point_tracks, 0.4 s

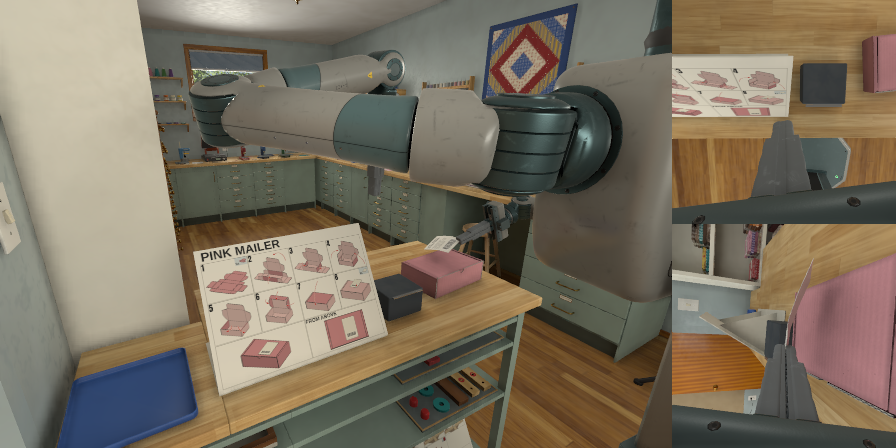R 413 51 1120, -88 43 -19, 33 86 39, 0. L 90 -81 803, -3 92 39, 81 -21 55, 0. Base. Camera 544, -1 -95 -30
0: (489.5, 223.0, 1.143)
1: (459.9, 236.0, 1.116)
2: (461.0, 241.1, 1.124)
10: (377.3, 137.0, 0.756)
11: (376.4, 188.1, 0.809)
12: (370.1, 189.4, 0.798)
base: (0.000, 0.000, 0.000)

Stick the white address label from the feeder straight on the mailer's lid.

0: (492.7, 236.8, 1.145)
1: (463.2, 249.2, 1.116)
2: (464.2, 254.3, 1.124)
10: (377.3, 137.0, 0.756)
11: (376.5, 188.1, 0.809)
12: (370.1, 189.4, 0.798)
